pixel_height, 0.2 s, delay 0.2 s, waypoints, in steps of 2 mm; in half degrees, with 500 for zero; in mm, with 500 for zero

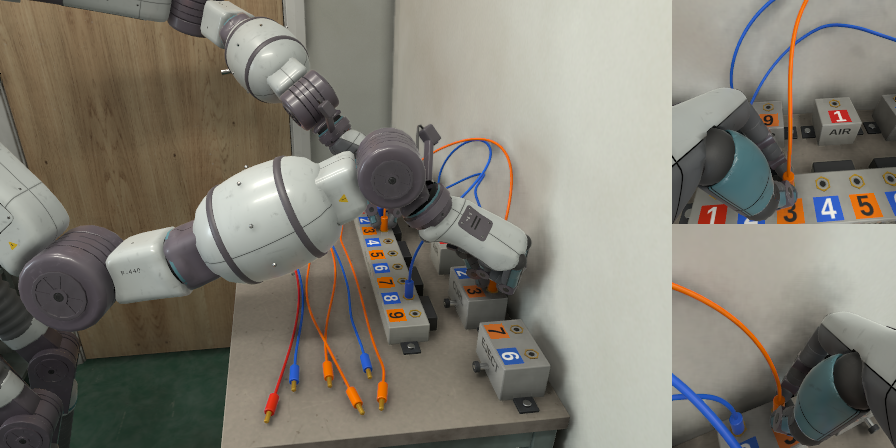R 217 457 670, 23 89 38, 82 3 -57, 1, tips 20 42 154, 24 71 156, 8 56 78. L 77 478 909, 7 88 -48, -95 -9 -30, 0, tips 20 -44 153, 24 -72 156, 9 -55 83. Camera 1372, -1 47 88, 100 2 0

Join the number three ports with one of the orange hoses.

R492282455500500500505t500495499i499505499m500500501 L383217446499500500511t503507499i500493499m499499511
